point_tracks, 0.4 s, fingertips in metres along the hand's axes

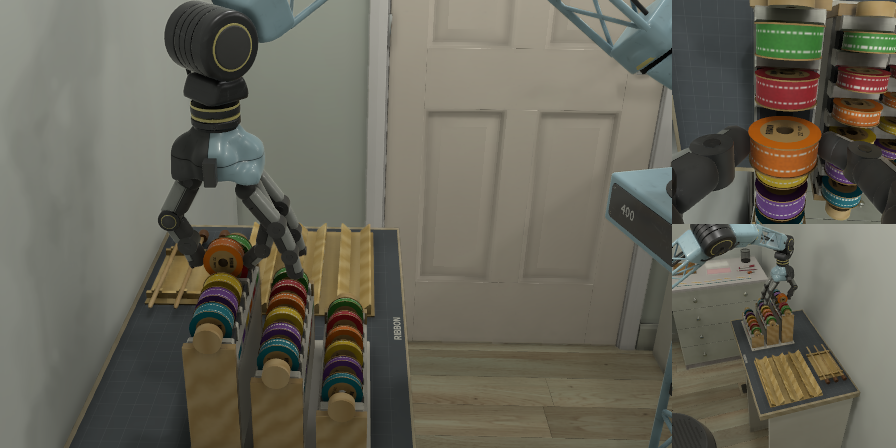R -146 36 1070, -1 89 45, 100 2 -3, 46, tips 0 -36 176, 30 95 176, 0 34 178, -30 95 176. Base. Camera 727, 0 -90 -44
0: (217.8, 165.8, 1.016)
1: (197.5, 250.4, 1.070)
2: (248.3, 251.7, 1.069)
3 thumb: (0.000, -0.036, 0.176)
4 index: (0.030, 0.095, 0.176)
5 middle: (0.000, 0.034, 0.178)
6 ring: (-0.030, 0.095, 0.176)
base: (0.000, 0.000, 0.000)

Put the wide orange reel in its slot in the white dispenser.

0: (218.6, 170.6, 1.018)
1: (204.0, 254.9, 1.073)
2: (243.1, 255.9, 1.071)
3 thumb: (0.000, -0.028, 0.174)
5 middle: (0.000, 0.022, 0.175)
